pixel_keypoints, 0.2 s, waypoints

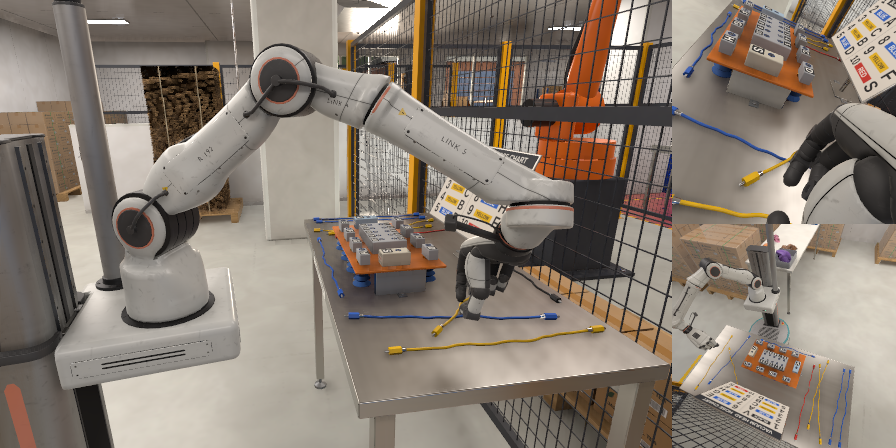R 251 167 792, -16 93 33, 14 -31 94, 16, tips 24 40 155, 24 94 157, 9 62 105, -14 57 93, -30 56 85. Base. Camera 1368, -1 -96 -28

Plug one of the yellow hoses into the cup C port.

R636535571624620564617609555t500499500i500500500m500500500r500500499l500500500 B500500500
